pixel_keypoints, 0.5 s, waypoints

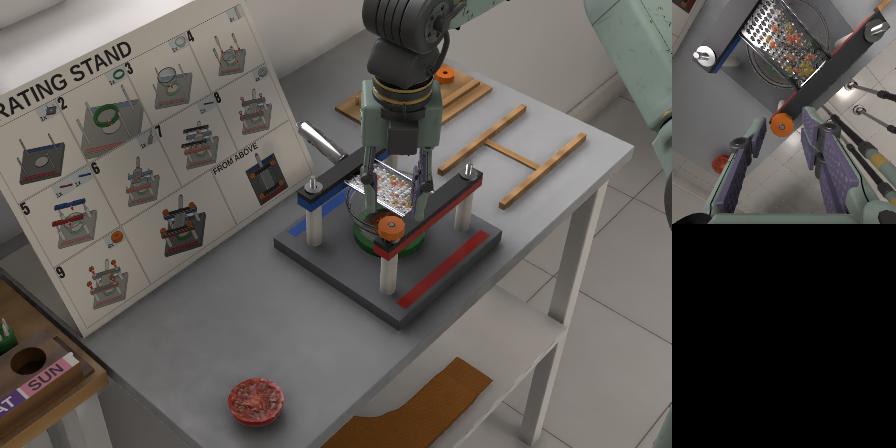R 69 -32 1080, -1 73 69, 100 0 1, 41. Base. Camera 882, 0 -73 -68

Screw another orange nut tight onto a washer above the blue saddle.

R580244570553378555594356574 B500500500
